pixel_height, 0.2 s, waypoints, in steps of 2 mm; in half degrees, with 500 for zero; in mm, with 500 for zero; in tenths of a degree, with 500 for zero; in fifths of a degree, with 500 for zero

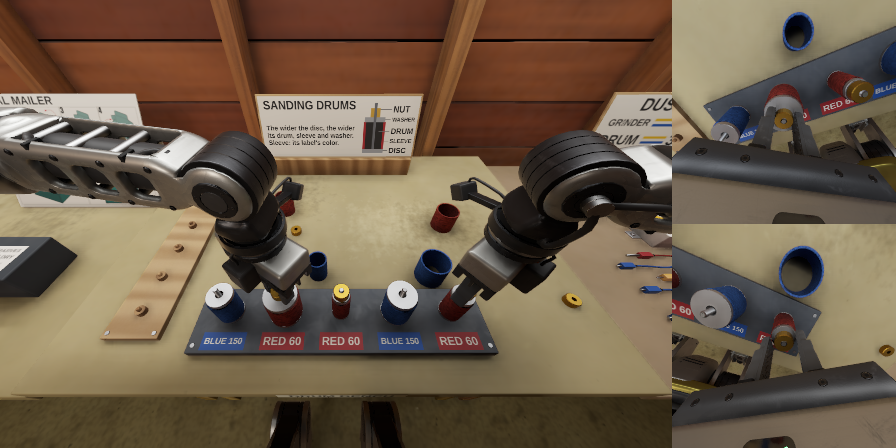R 204 322 161, 0 100 0, 81 0 59, 33. L -89 323 163, 0 100 0, 82 0 -57, 24. Base. Head 0 47. Camera 1259, 0 73 68, 100 0 0

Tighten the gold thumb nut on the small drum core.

R467289469500450500500 L277288468500551500496 B500500500
